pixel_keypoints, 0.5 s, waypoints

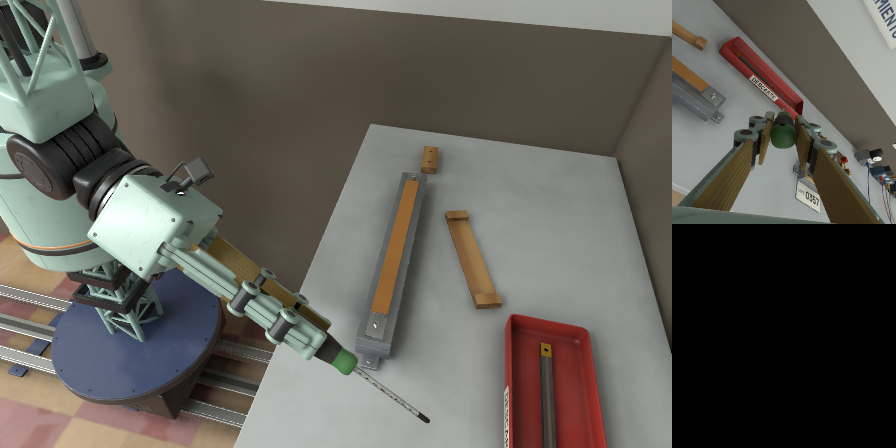R -36 117 521, 81 59 -3, -10 9 -99, 32. Camera 600, -1 -73 -68

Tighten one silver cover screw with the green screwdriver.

R401484373478605404488599473
